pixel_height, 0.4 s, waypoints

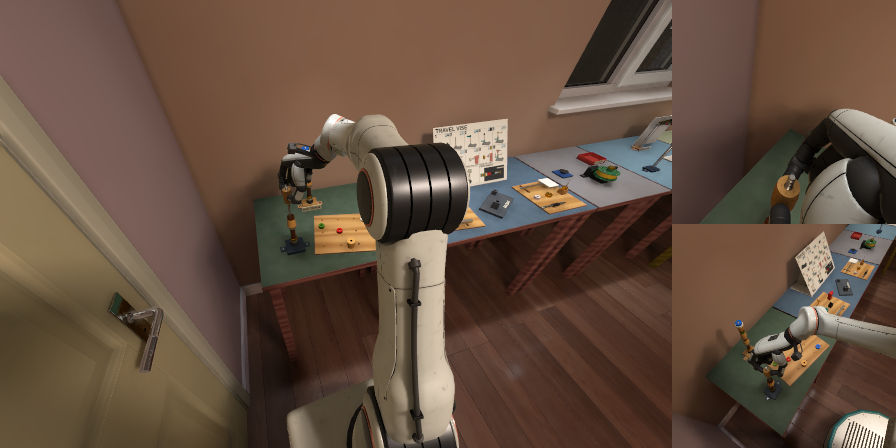R -159 503 677, -31 93 -20, -53 1 85, 12, tips 24 43 154, 25 88 157, 9 64 89, -14 61 80, -31 59 72. Camera 738, 0 67 74, 100 0 0

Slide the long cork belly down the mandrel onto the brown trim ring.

R288210181500500500488t500505498i501493497m500499501r499500500l501500500
